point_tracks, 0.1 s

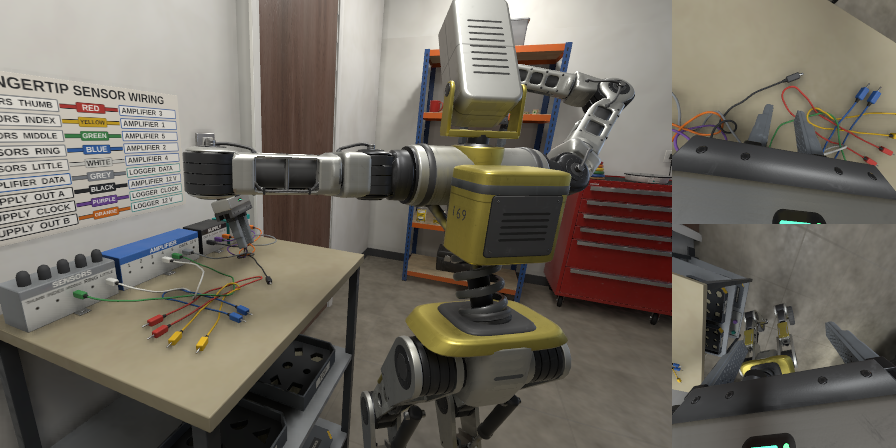R 418 -213 966, -4 96 27, 98 -1 20, 110. L -235 45 869, 28 94 20, -17 26 -95, 31. Base. Camera 388, 4 -96 -27
0: (486.4, 105.4, 0.934)
1: (459.3, 148.7, 0.953)
2: (499.6, 150.0, 0.979)
10: (228.6, 196.1, 0.845)
11: (240.2, 243.3, 0.845)
12: (248.6, 237.3, 0.893)
base: (0.000, 0.000, 0.000)

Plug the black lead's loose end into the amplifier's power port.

0: (486.4, 105.4, 0.934)
1: (459.3, 148.7, 0.953)
2: (499.6, 150.1, 0.979)
10: (239.8, 196.3, 0.856)
11: (245.6, 243.9, 0.847)
12: (258.9, 238.8, 0.891)
